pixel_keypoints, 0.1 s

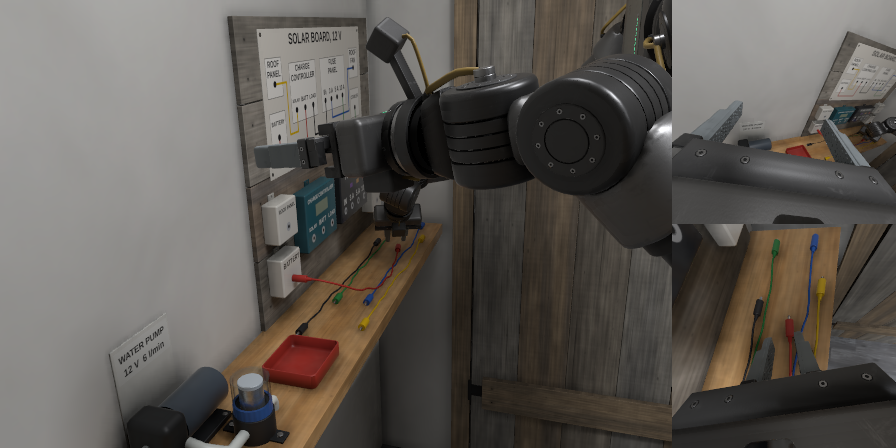R 152 31 1475, 4 50 87, 100 -4 -2, 29. L -22 -79 584, -68 -4 73, 72 -25 65, 110. Base. Camera 553, -6 -95 -31

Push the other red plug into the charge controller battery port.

R561481501549517501568516501 B500500500
